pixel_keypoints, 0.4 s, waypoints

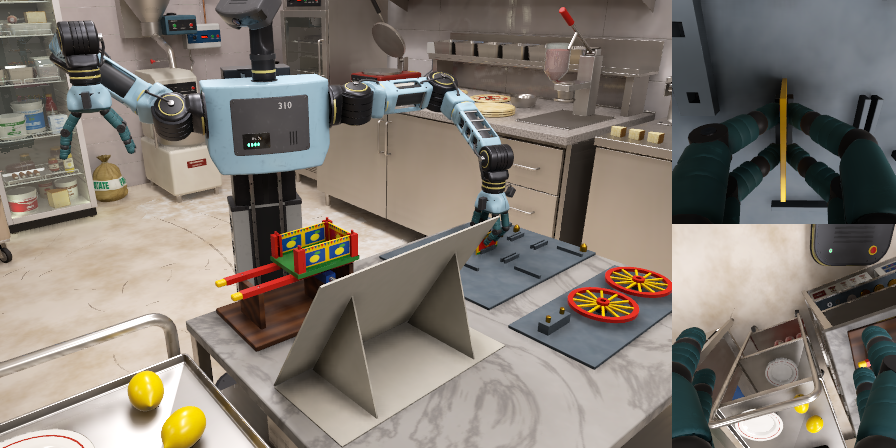R -502 -160 1190, 2 93 37, 96 -12 25, 112, tips 19 -66 131, 19 66 131, -19 66 131, -19 -66 131. L 410 37 1511, 2 93 37, 62 28 -74, 0, tips 19 7 130, 19 -7 131, -19 -7 131, -19 7 131. Base. Camera 645, -2 -93 -37

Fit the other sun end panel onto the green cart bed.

R253300500230390500296382500 L654444494654510494648506494t500481489i500530480m500530480r500471481 B500500500
